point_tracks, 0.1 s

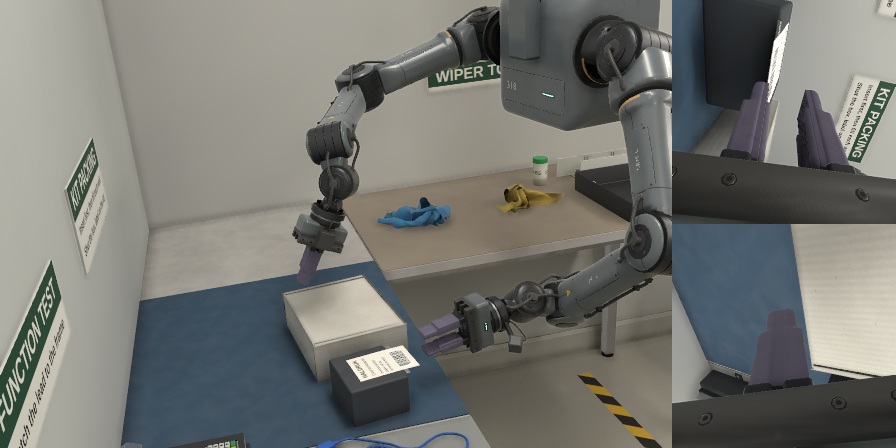R -65 108 1461, -34 91 22, 89 24 38, 0. L 170 216 1331, -92 32 -23, -21 -89 -40, 26. Base. Camera 797, -10 -93 -37
0: (323.1, 222.1, 1.435)
1: (298.5, 275.2, 1.457)
2: (307.5, 277.3, 1.465)
10: (483.9, 317.3, 1.359)
11: (425.2, 329.5, 1.322)
12: (429.2, 350.2, 1.340)
base: (0.000, 0.000, 0.000)

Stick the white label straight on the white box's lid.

0: (323.0, 222.1, 1.435)
1: (298.4, 275.2, 1.457)
2: (307.4, 277.3, 1.465)
10: (479.1, 330.8, 1.365)
11: (421.0, 337.4, 1.325)
12: (422.7, 358.7, 1.342)
